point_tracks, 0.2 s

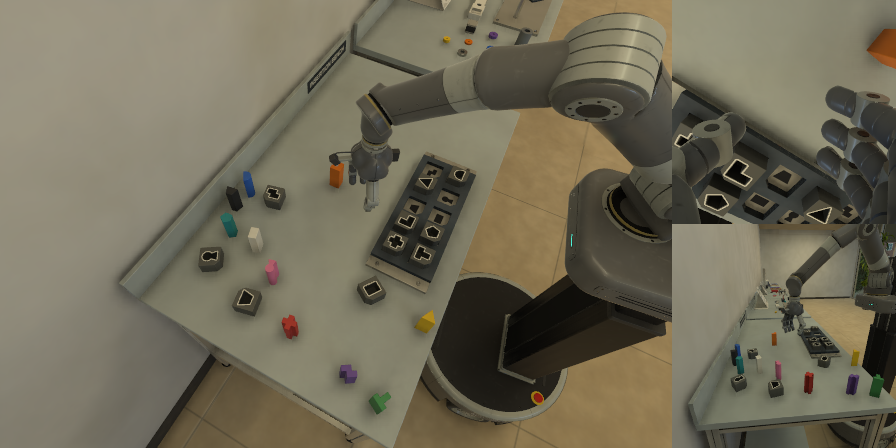R 81 -89 1001, -4 53 85, -10 -85 52, 66, tips 0 -46 176, 30 43 178, 0 43 178, -30 43 178. Base. Camera 927, 3 -52 -85
0: (370.2, 159.8, 0.899)
1: (367.3, 202.9, 0.978)
2: (362.8, 177.3, 1.023)
3: (0.000, -0.046, 0.176)
4: (0.030, 0.043, 0.178)
5: (0.000, 0.043, 0.178)
6: (-0.030, 0.043, 0.178)
base: (0.000, 0.000, 0.000)

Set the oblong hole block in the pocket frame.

0: (370.2, 160.0, 0.899)
1: (367.2, 203.0, 0.979)
2: (362.7, 177.5, 1.023)
5: (0.000, 0.044, 0.178)
base: (-0.016, -0.001, 0.117)
